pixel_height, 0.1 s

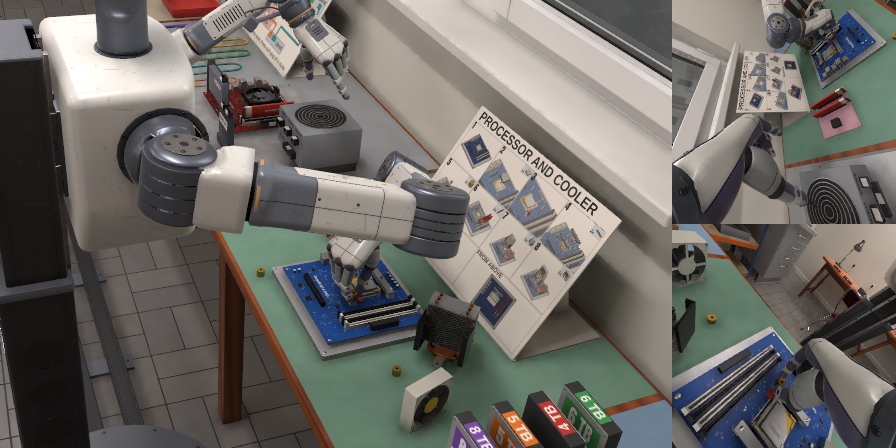R 113 960 1202, 0 100 -1, -73 -1 -69, 1, tips 14 35 124, 16 58 125, 6 44 63, -10 42 57, -22 41 52. L 47 766 1636, 25 94 23, -68 0 73, 65, tips 15 7 124, 15 -101 125, 6 -44 74, -10 -40 66, -21 -39 60. Camera 1008, 5 56 83, 100 -8 0

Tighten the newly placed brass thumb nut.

R352292048500515500499t503521492i503480491m500501499r500501499l500501499 L326083242500500500499t500500500m500500499r500500500l500500500
